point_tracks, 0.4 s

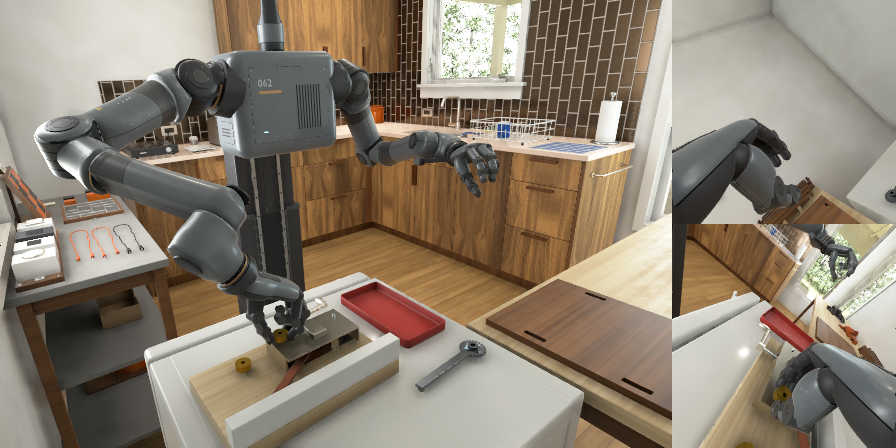R -98 186 696, 6 95 32, 84 -22 50, 17, tips 17 31 123, 25 64 124, 6 65 124, -14 43 56. L 320 -89 896, 18 85 -49, -10 51 85, 36, tips 17 -21 124, 26 -73 125, 6 -73 124, -13 -40 67. Camera 482, -4 -94 -33
0: (270.1, 267.8, 0.657)
1: (267.7, 335.6, 0.686)
2: (287.3, 328.0, 0.705)
3: (0.017, 0.031, 0.123)
4: (0.025, 0.064, 0.124)
5: (0.006, 0.065, 0.124)
6: (-0.014, 0.043, 0.056)
10: (462.0, 141.4, 0.954)
11: (475.2, 189.9, 0.919)
12: (485.5, 174.8, 0.872)
13: (0.017, -0.021, 0.124)
14: (0.026, -0.073, 0.125)
15: (0.006, -0.073, 0.124)
16: (-0.013, -0.040, 0.067)

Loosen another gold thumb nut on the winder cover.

0: (270.6, 268.3, 0.656)
1: (276.6, 336.0, 0.684)
2: (279.7, 328.7, 0.704)
3: (0.019, 0.059, 0.111)
4: (0.024, 0.047, 0.118)
5: (0.006, 0.052, 0.118)
6: (-0.013, 0.043, 0.057)
10: (462.4, 141.6, 0.954)
11: (475.5, 190.2, 0.919)
12: (485.8, 175.1, 0.871)
15: (0.006, -0.074, 0.124)
